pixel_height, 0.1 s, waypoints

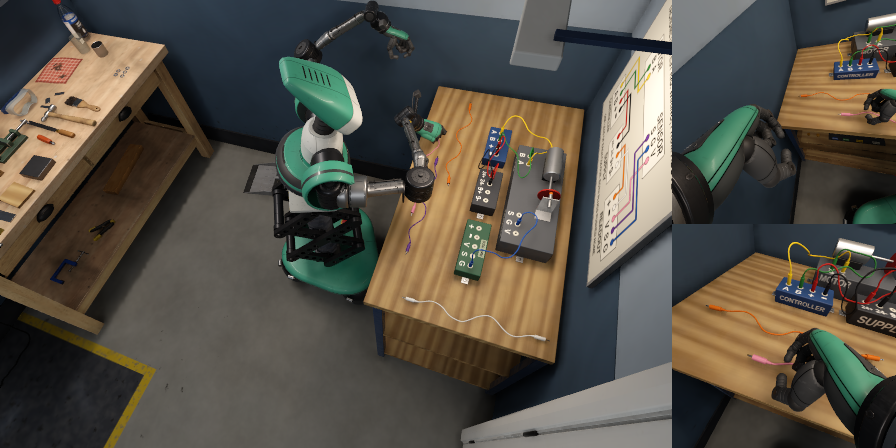R 258 1305 1163, 13 89 44, 93 5 -36, 10, tips 18 29 107, 17 65 108, 6 44 74, -10 40 66, -22 39 59. L 141 1119 1405, 4 94 -33, -98 -3 -19, 9, tips 17 -30 107, 18 -64 108, 6 -43 75, -10 -40 66, -22 -39 60. Base. Camera 1347, -10 86 50, 99 11 0

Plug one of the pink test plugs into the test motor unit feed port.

R434132032500500500501t500500501i500500500m500500500r500500499l501500500 L400058229500500500499t500500500i500500500m500500500r500500499l501500500 B500500500
